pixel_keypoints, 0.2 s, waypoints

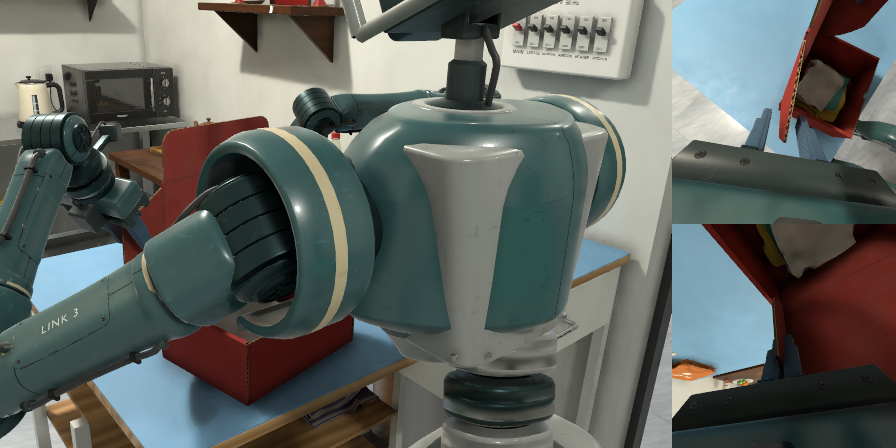R -96 -34 1106, -32 67 68, -83 15 -54, 3. L -297 19 904, 17 57 80, 92 21 -34, 35. Base. Camera 570, 3 -94 -33

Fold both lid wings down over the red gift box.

R464396501452469502439472499 L265449517316531515286519514
